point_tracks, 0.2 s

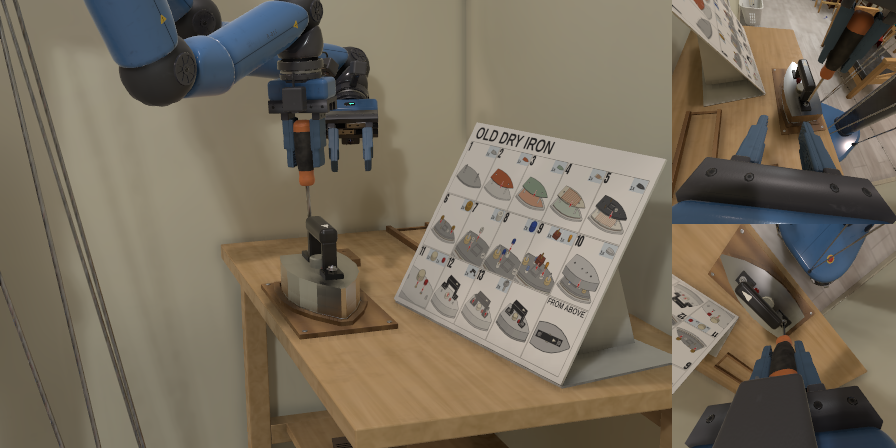R -46 -101 1726, 5 97 22, -95 -2 30, 30. L 25 -105 1861, 1 78 -63, -100 3 2, 44. Base. Camera 1296, -3 -98 -22
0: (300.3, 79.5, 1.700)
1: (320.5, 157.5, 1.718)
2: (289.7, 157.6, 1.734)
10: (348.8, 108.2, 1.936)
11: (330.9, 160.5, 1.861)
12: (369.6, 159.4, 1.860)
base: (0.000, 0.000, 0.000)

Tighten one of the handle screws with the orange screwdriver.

0: (300.4, 76.4, 1.698)
1: (311.7, 154.3, 1.724)
2: (298.5, 154.8, 1.726)
10: (349.1, 108.4, 1.936)
11: (331.2, 160.6, 1.862)
12: (369.8, 159.5, 1.861)
